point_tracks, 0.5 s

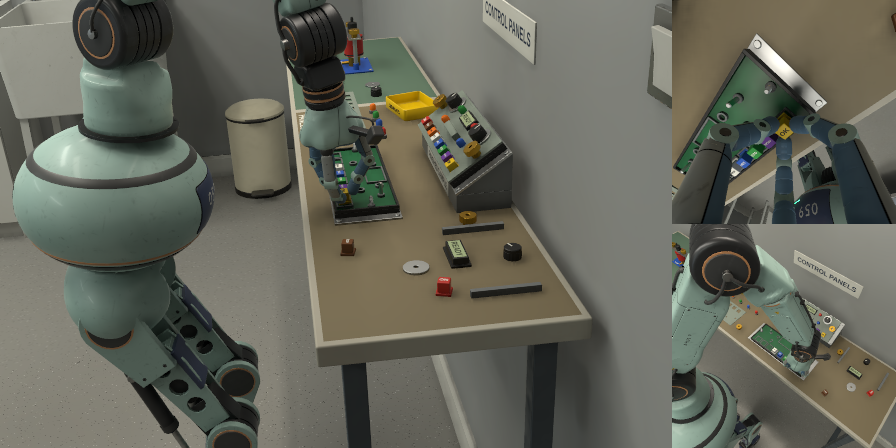R 10 -53 1275, 17 83 53, -94 29 -16, 14, tips 0 -14 146, 13 8 145, -14 8 146. Base. Camera 542, -7 -90 -43
0: (328.3, 119.1, 1.211)
1: (352.1, 185.5, 1.278)
2: (331.1, 191.8, 1.272)
3: (0.000, -0.014, 0.146)
4: (0.013, 0.008, 0.145)
5: (-0.014, 0.008, 0.146)
base: (0.000, 0.000, 0.000)

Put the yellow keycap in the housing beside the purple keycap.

0: (332.1, 119.3, 1.219)
1: (347.6, 190.0, 1.278)
2: (335.1, 192.9, 1.274)
3: (0.000, -0.007, 0.143)
4: (0.005, 0.004, 0.141)
5: (-0.004, 0.003, 0.141)
